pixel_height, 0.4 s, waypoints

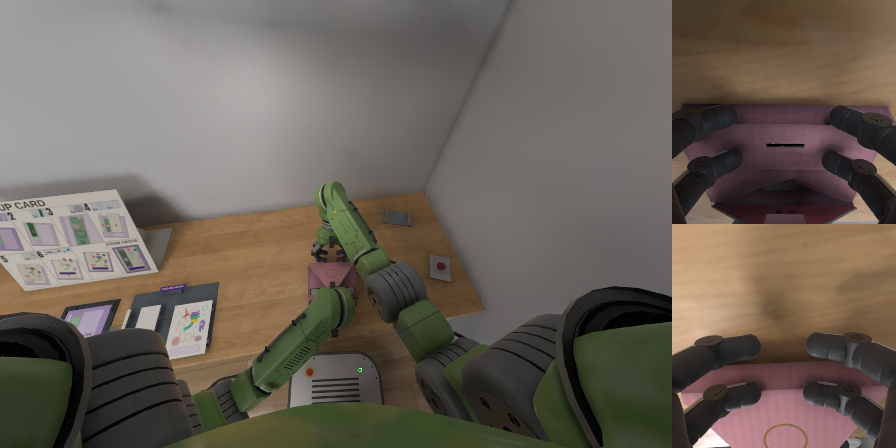R -14 716 355, 0 96 -28, 100 0 1, 28, tips 18 -22 131, 18 22 131, -18 21 129, -18 -24 129. L -10 723 226, -1 92 39, -100 0 -3, 61, tips 19 38 137, 18 -39 138, -18 -39 139, -18 37 139. Base. Head -2 55. Camera 747, 0 82 57, 100 0 0

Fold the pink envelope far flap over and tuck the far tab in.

R331262020499498500499i500501500m500503504r500502504 L332291021502501500498t498501503i500503502m500499501r500505502 B500500500 E500499
